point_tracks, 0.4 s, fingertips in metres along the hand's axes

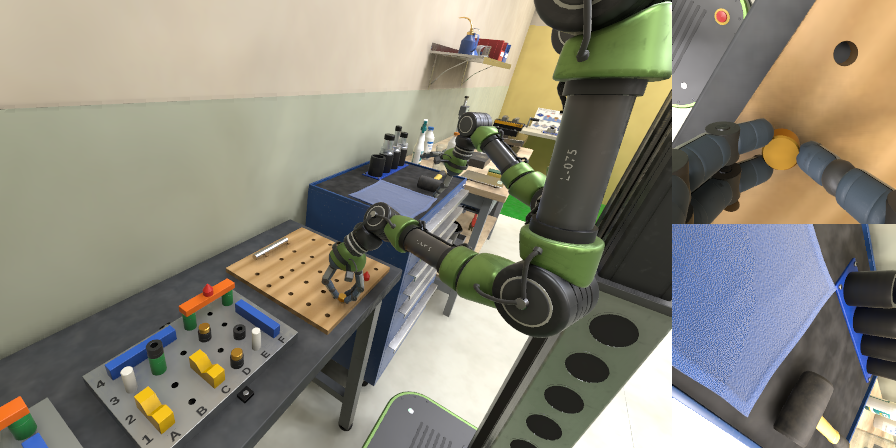R 342 -177 1150, -40 24 88, -20 -96 17, 126, tips 0 -75 146, 12 74 147, -12 74 147. L 16 183 833, -11 88 47, -99 -14 2, 13, tips 0 16 145, 12 -15 147, -12 -13 146. Base. Camera 1439, 11 -88 -47
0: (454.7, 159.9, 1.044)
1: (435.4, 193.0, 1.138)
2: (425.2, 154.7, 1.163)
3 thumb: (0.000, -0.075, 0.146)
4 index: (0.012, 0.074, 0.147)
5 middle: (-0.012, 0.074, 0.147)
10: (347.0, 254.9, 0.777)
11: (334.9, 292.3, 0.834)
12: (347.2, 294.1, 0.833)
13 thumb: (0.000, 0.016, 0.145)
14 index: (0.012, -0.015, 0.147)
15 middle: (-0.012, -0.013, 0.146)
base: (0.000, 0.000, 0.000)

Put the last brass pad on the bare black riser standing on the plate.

0: (454.7, 159.9, 1.044)
1: (435.4, 192.9, 1.138)
2: (425.2, 154.7, 1.162)
10: (341.5, 238.6, 0.740)
11: (331.6, 279.4, 0.796)
12: (339.6, 280.2, 0.797)
13 thumb: (0.000, 0.007, 0.142)
14 index: (0.012, -0.007, 0.144)
15 middle: (-0.012, -0.007, 0.144)
